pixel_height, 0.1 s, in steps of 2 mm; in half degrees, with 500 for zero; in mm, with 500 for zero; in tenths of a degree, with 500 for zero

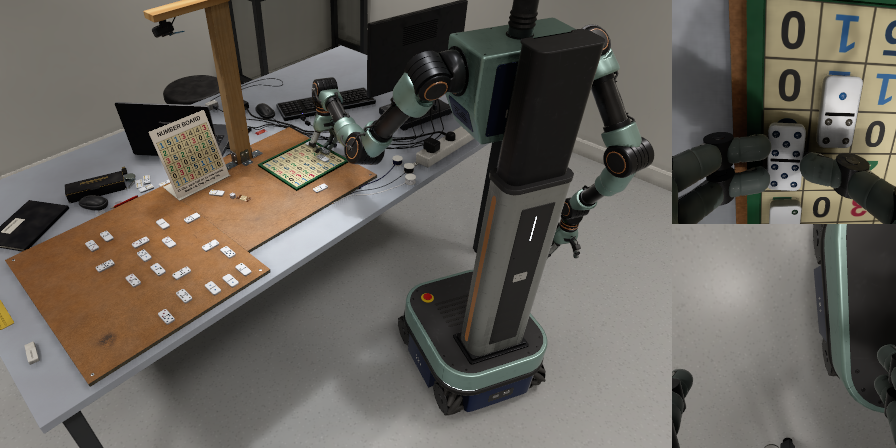R 758 1346 1390, 0 100 0, -97 0 -23, 126, tips 0 -75 146, 12 74 147, -12 74 147. L -73 1028 1645, -6 100 -6, -72 -8 -69, 18, tips 0 19 130, 12 -16 131, -12 -16 131. Base. Camera 1793, -2 64 77, 100 3 0

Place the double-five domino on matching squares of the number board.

L323149383500500500504t500503500i500498500m500498500
